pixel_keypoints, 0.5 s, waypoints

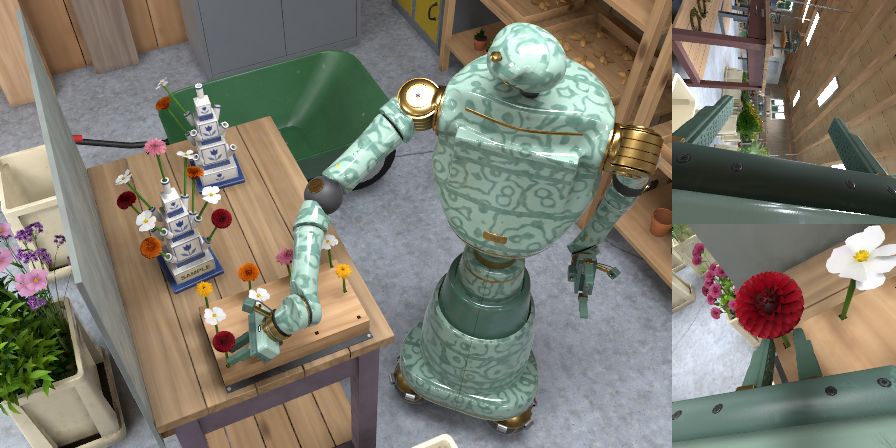R -233 294 1577, -77 52 38, -13 -71 69, 22. L 670 198 1864, -23 61 -76, -9 -79 -61, 110. Base. Camera 2330, -3 -66 -75

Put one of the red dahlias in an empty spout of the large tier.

R429661504391709504390685504 L746565500 B500500501
